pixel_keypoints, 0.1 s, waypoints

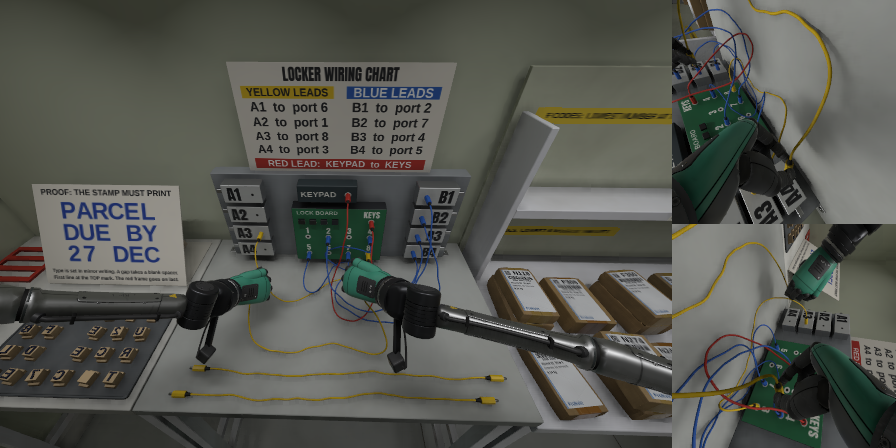R 64 127 611, 19 -1 98, -97 -17 19, 1, tips 13 36 124, 16 59 126, 7 44 68, -10 41 61, -21 40 55. L -217 154 672, -38 -5 92, -92 -9 -38, 1, tips 14 -35 124, 16 -59 126, 6 -44 68, -10 -41 60, -21 -40 55. Base. Head 0 36. Camera 609, 0 -78 -63

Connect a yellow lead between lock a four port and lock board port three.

R519582550523566546517566541t501506498i501494499m500500501r500500501l500500500 L419599529417578532421579526t501493498i501506498m500500500r501501500l500500500 B500500500 E505500
